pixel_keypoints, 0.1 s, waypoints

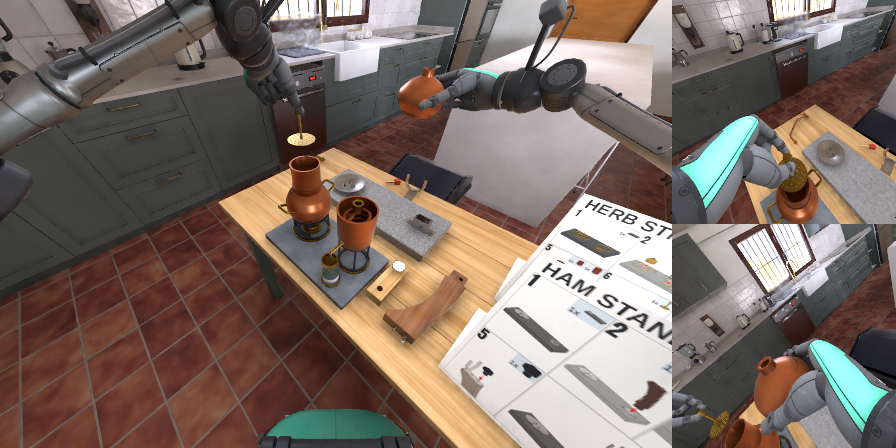R 184 -275 479, -93 12 36, 17 -72 68, 95, tips 14 -10 123, 20 102 125, 4 98 127, -12 97 122, -28 97 106. L -83 -248 474, 41 45 79, 47 64 -61, 4, tips 16 -33 124, 16 -59 126, 7 -45 63, -10 -43 56, -22 -42 51. Base. Head 0 38. Camera 1291, 0 -70 -71

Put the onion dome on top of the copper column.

R649278499587319510583296489t500525504i498486503m502485499r500500500l500501500 L426264543464349539461344530t501487496i502512496m500500500r500500500l500500500 B500500500 E497498
